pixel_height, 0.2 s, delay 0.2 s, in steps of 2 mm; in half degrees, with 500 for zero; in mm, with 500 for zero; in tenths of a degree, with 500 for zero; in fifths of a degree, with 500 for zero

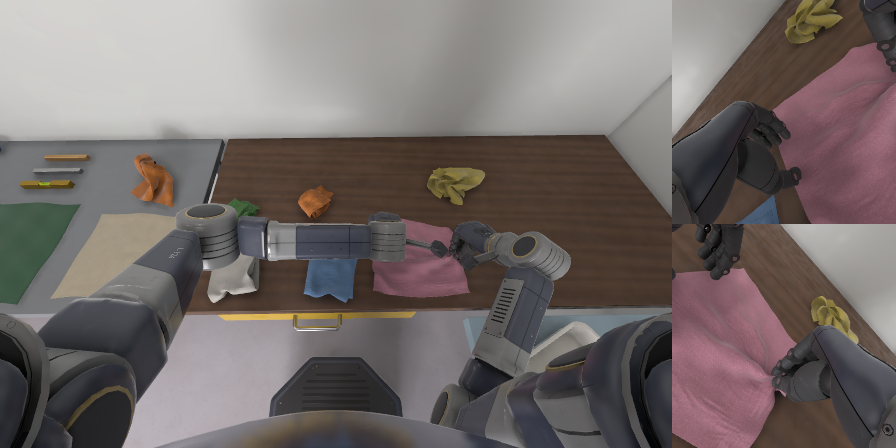R 308 634 318, -1 100 1, -21 -2 98, 0, tips 15 40 125, 22 51 126, 4 48 126, -12 47 122, -28 49 109. L 129 630 340, -1 100 -1, -24 -1 -97, 40, tips 15 -19 124, 21 -74 126, 4 -74 126, -13 -74 122, -28 -77 109. Base. Head 0 57. Camera 1469, 0 84 54, 100 0 0

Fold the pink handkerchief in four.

R455251417t505542475i496475487m501489493r500500500l500500500 L384245412500500500501t500500500i500500500m500500500r500500500l500500500 B500500500
